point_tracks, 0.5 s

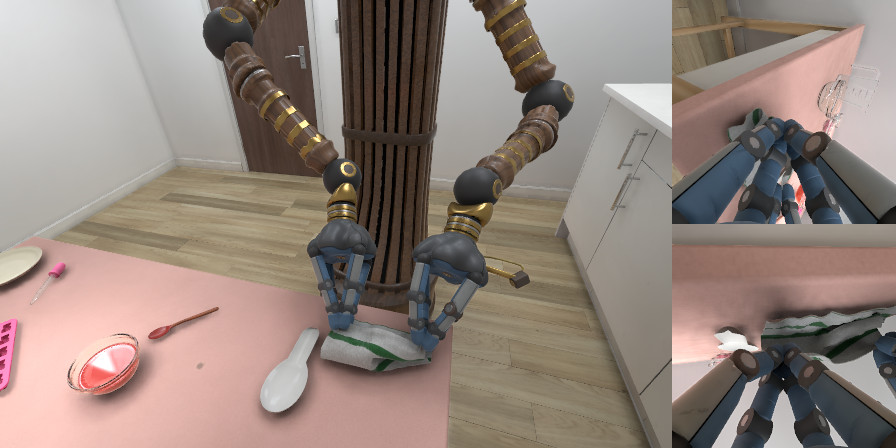R 10 166 571, -1 93 -36, 51 -31 -80, 0, tips 0 -10 182, 10 -1 184, -2 10 183, -11 0 184. L 146 183 525, -41 88 -25, 46 -3 -89, 0, tips 0 10 183, 11 1 184, 0 -7 182, -11 1 181. Camera 1309, -7 -82 -56
0: (340.8, 251.1, 0.614)
1: (337.5, 316.1, 0.579)
2: (343.4, 315.3, 0.562)
3: (0.000, -0.010, 0.182)
4: (0.010, -0.001, 0.184)
5: (-0.002, 0.010, 0.183)
6: (-0.011, 0.000, 0.184)
10: (447.7, 267.5, 0.554)
11: (428.4, 335.7, 0.516)
12: (419.8, 332.3, 0.533)
13: (0.000, 0.010, 0.183)
14: (0.011, 0.001, 0.184)
15: (0.000, -0.007, 0.182)
16: (-0.011, 0.001, 0.181)

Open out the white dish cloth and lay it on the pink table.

0: (342.6, 253.4, 0.629)
1: (339.5, 316.9, 0.593)
2: (345.3, 316.1, 0.577)
3: (0.000, 0.009, 0.171)
4: (-0.019, 0.000, 0.169)
5: (0.000, -0.018, 0.168)
6: (0.019, 0.000, 0.168)
10: (447.0, 269.5, 0.569)
11: (428.0, 335.9, 0.531)
12: (419.7, 332.6, 0.549)
13: (0.000, -0.012, 0.172)
14: (-0.016, 0.000, 0.168)
15: (0.000, 0.018, 0.168)
16: (0.013, 0.000, 0.166)
